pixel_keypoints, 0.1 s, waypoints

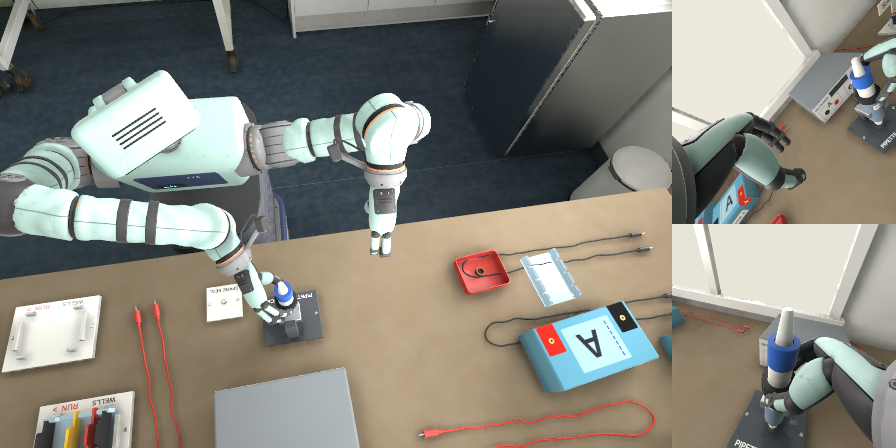R -98 146 735, 59 32 74, 8 89 -45, 35, tips 10 16 104, 19 63 105, 3 64 105. L 67 23 670, -3 46 89, -11 -88 45, 36, tips 13 -15 104, 17 -64 105, 3 -64 105. Base. Camera 875, 3 -46 -89

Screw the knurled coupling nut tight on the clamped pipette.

R402578511451595495446625504t507531490i498481495m500487496 L546466499534499497538537501t500500500i501500500m500500500 B500500500
